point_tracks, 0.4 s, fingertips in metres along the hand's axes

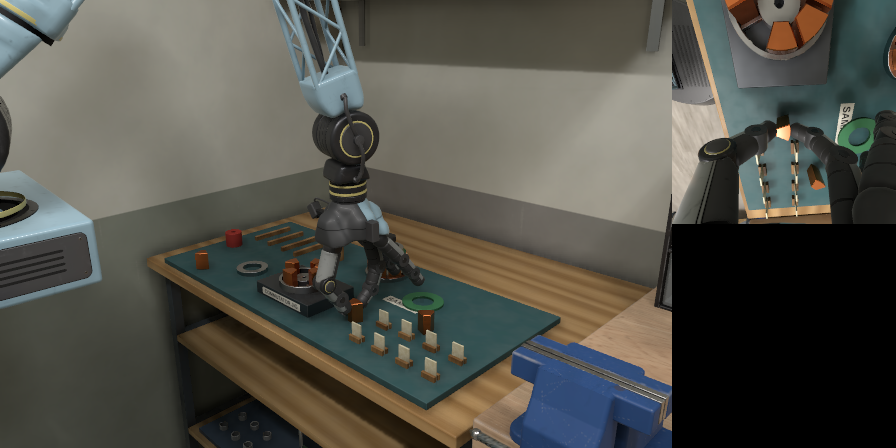R 30 124 1019, 6 94 34, 80 -25 55, 15, tips 0 -21 175, 30 119 162, 0 17 178, -30 119 162. Camera 497, -3 -95 -32
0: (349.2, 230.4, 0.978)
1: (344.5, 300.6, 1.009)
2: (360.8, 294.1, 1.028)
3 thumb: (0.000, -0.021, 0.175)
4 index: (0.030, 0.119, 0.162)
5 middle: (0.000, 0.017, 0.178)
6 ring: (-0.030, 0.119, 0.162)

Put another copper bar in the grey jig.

0: (343.2, 208.0, 0.980)
1: (342.3, 277.6, 1.015)
2: (351.1, 273.7, 1.027)
3 thumb: (0.000, -0.013, 0.172)
4 index: (0.030, 0.106, 0.171)
5 middle: (0.000, 0.004, 0.172)
6 ring: (-0.030, 0.106, 0.171)
